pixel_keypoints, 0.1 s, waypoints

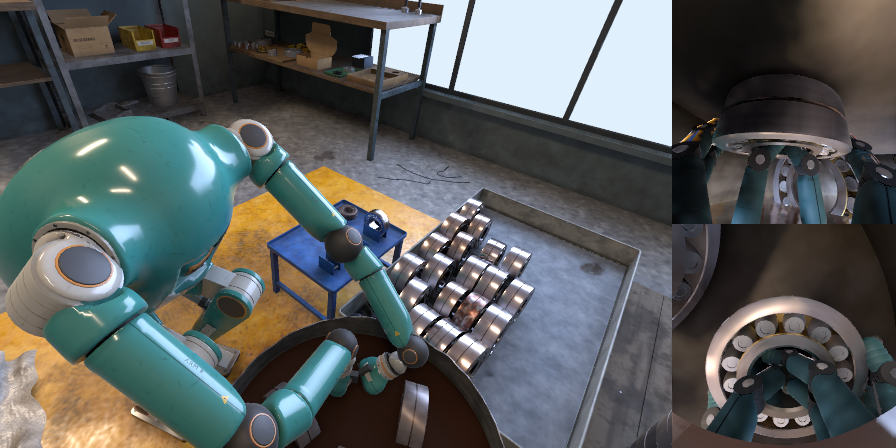R 1 452 916, -4 80 60, 13 -59 79, 0, tips 0 17 135, 12 -14 138, -12 -15 138. L 8 438 908, -73 59 33, 14 61 -78, 123, tips 0 69 146, 12 -70 146, -12 -71 146. Base. Camera 1114, 5 -80 -60

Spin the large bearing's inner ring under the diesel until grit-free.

R502725503495767503504758502t500514486i500485489m500488491 L538721493505793499498718488t500447499i500545503m500545503 B500500500
